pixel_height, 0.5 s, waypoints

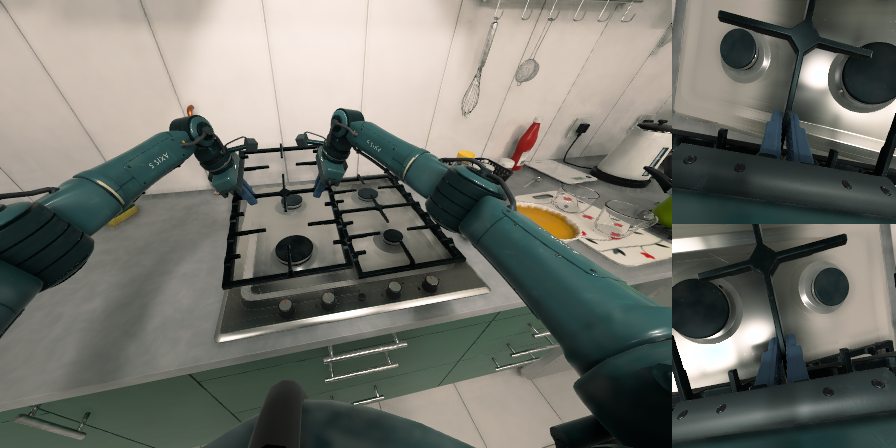R -54 324 566, -38 91 15, -19 -24 95, 8. L -232 327 531, 28 92 29, 19 24 -95, 8. Base. Head -11 38. Camera 452, 0 62 79, 100 0 0

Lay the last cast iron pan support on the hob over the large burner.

R318194112501501501492 L254202110500500501492 B500500500 E503500
